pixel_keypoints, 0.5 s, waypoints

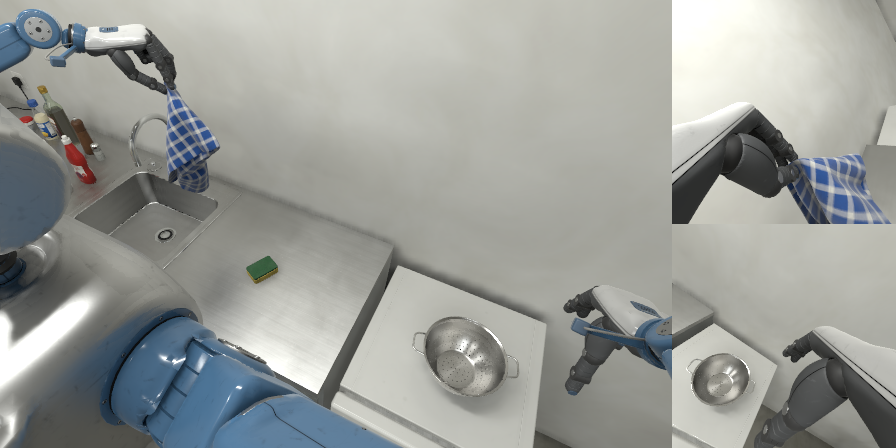R 444 221 694, -5 66 75, 43 -66 61, 136, tips 21 -16 175, 34 148 177, 9 149 178, -14 57 94, -30 56 85. L -451 -381 1008, 43 47 77, -81 58 10, 1, tips 24 -46 177, 35 -69 178, 11 -67 177, -15 -61 80, -31 -60 72. Camera 1149, 3 -69 -72

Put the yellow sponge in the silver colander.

R687626746652691771665598709t500500500i500501500m499500500r500500501l501500500 L295231500330289499334284500t500465488i494515493m496513492r500500500l501501500
